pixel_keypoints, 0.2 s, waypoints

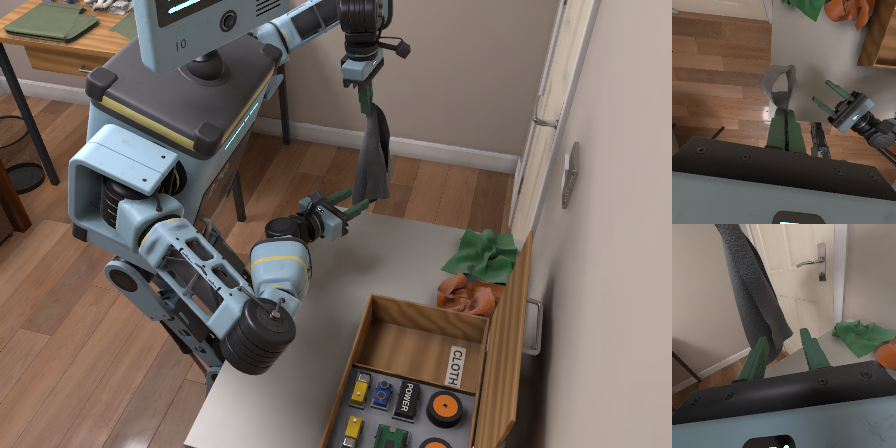R 43 -55 1389, 73 -42 55, 69 49 -54, 44. L 67 -255 1348, 10 75 65, -42 63 -66, 2. Base. Camera 1096, -2 -73 -69

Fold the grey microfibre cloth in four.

R478495500 L525248500529327502531321498
